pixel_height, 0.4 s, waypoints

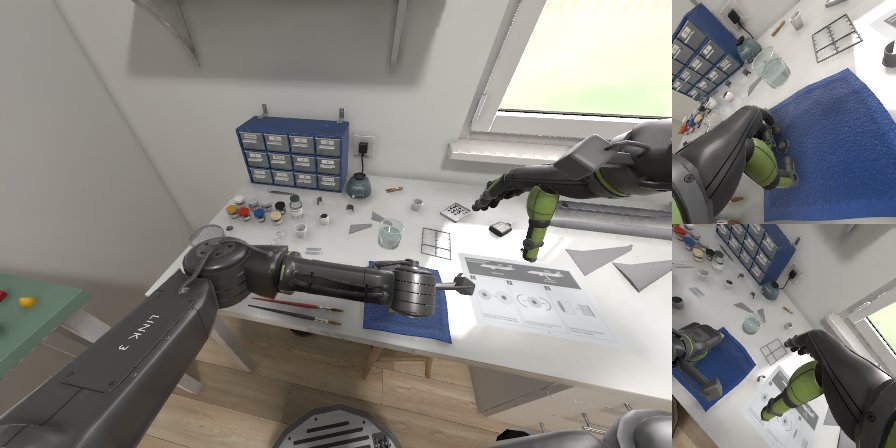R 274 254 269, 0 100 0, -15 0 99, 96, tips 15 -12 123, 21 106 124, 4 106 125, -13 107 122, -28 104 102. L 121 495 286, 0 100 1, 6 1 -100, 22, tips 17 -21 107, 17 -73 108, 6 -44 74, -10 -40 66, -22 -39 60. Base. Camera 502, 0 68 74, 100 0 0

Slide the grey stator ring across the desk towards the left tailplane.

R502225248 L384292007500498501499t500500501i500500500m500500500l500500500 B500500500
